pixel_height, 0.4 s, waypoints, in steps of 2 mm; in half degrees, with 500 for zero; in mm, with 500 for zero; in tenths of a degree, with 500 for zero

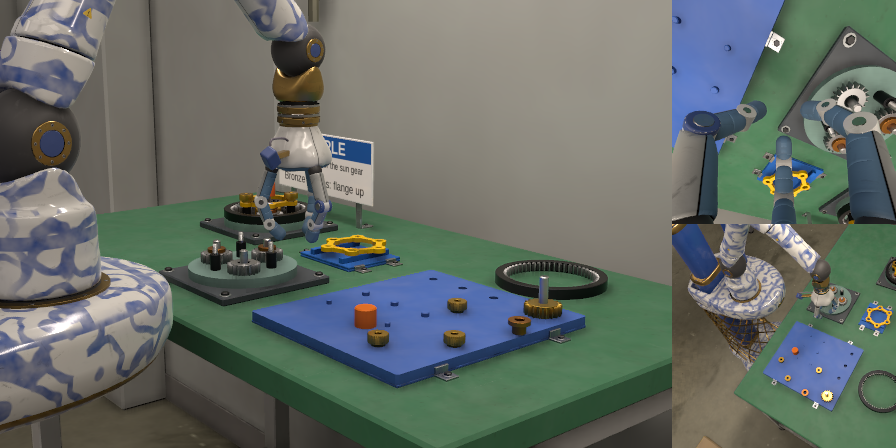R -52 302 1313, 0 100 0, -61 0 80, 39, tips 0 -28 146, 24 14 147, -24 14 147. Base. Camera 1223, 0 22 98, 100 0 0

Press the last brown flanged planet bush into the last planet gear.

R390246459500500499500t500500500i501500500m500500500 B500500500
